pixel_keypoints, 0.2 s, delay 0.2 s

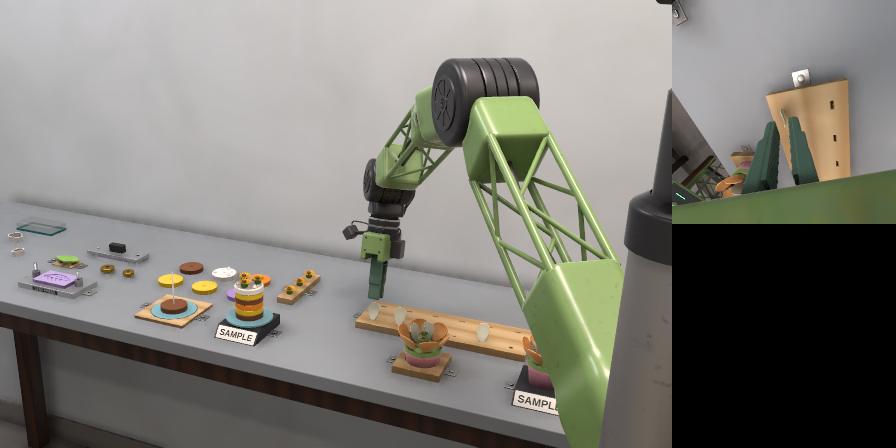R 79 154 1542, -11 99 10, 38 -5 93, 14. Base. Camera 695, 2 -95 -32

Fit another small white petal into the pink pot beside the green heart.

R545528501535617500541613501 B500500500
